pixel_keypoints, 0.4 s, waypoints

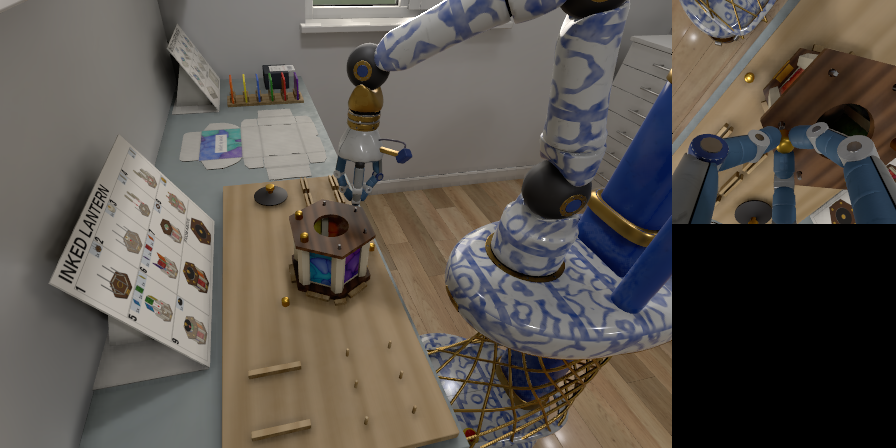R 42 -57 778, -5 83 55, -89 21 -40, 9, tips 0 -11 145, 11 7 145, -11 7 145. Base. Camera 639, 3 -77 -64

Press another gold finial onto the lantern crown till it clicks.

R525381506528460509510465501t500524484i469481473m532482473 B500500500
